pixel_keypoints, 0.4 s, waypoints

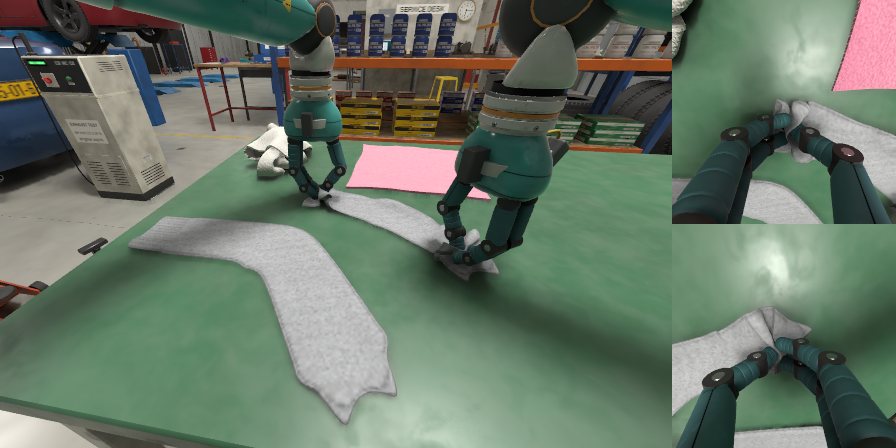R 161 34 318, 0 83 56, 39 51 -77, 0, tips 0 -14 145, 12 -1 145, -12 -1 145. L -36 -64 462, 0 83 56, 99 8 -12, 0, tips 0 14 145, 12 -1 145, -12 0 146. Base. Head 9 34. Camera 1048, 0 -82 -57

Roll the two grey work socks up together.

R660352487620498490632511489t500522489i500487493m500485492 L485311460494426465480424467t500476488i500515492m500516491 B500500500 E499501
